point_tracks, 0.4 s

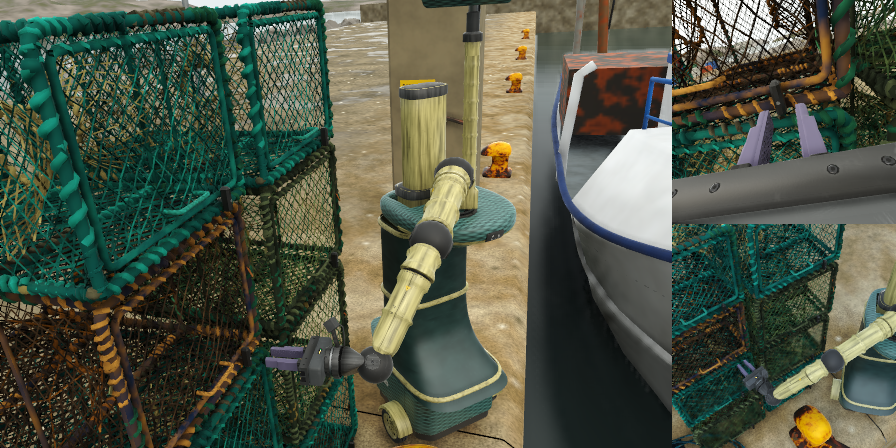R -136 292 1135, -98 -1 22, 20 -40 89, 26. Camera 1478, -8 -92 -40
0: (326.2, 360.0, 1.109)
1: (269.6, 362.8, 1.114)
2: (276.1, 349.5, 1.155)

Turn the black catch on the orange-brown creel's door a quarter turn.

0: (305.6, 362.2, 1.113)
1: (249.2, 365.2, 1.117)
2: (256.5, 351.8, 1.159)
